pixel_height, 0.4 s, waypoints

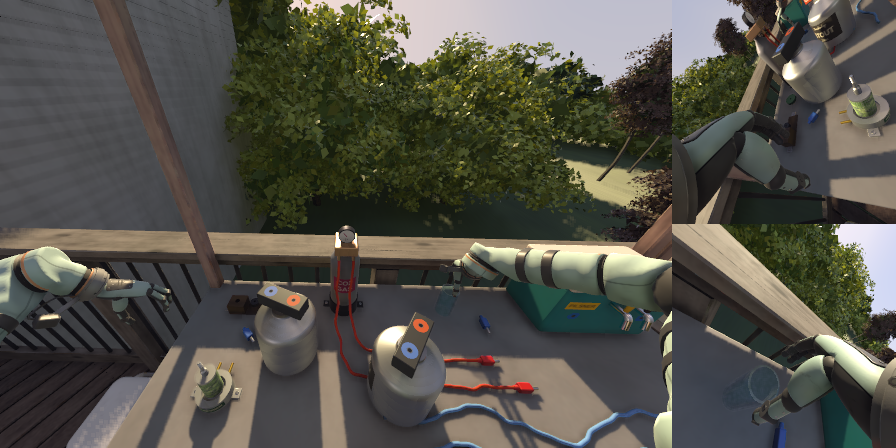R 380 531 501, 0 100 0, 36 0 93, 77, tips 13 -5 104, 20 84 105, 5 84 106. L -438 465 337, 1 100 -1, -80 0 -60, 54, tips 13 -6 105, 20 -72 106, 5 -72 105. Base. Camera 666, 1 53 85, 100 -1 0

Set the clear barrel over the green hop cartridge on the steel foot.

R450289104500501500487t500506500i500494500m500491500 L148312201500498500501t500501500i500500500m500500500 B500500500
